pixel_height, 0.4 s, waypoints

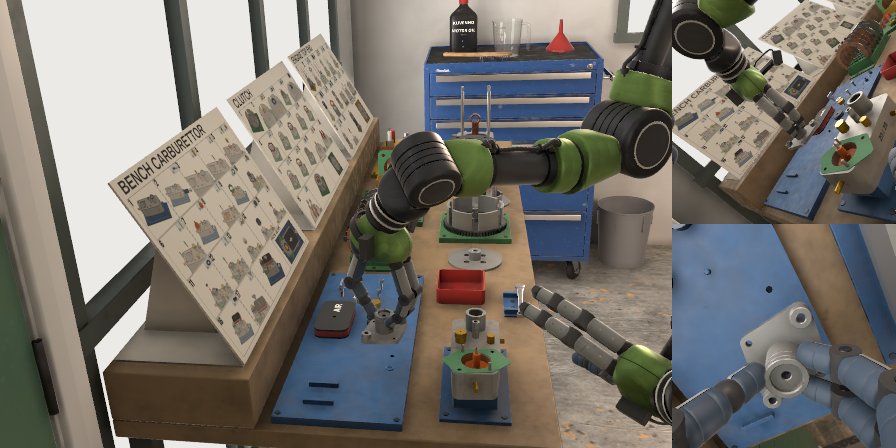R 38 509 923, 0 100 0, 84 0 -54, 18, tips 0 -18 145, 12 16 146, -12 17 147. L 236 445 735, -56 -6 82, 50 76 40, 126, tips 0 75 145, 12 -74 147, -12 -74 147. Base. Camera 608, -2 37 93, 100 6 0

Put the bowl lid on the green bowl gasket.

R451313124499500500486t500509497i500493498m500492497 L561333163499500499500 B500499499
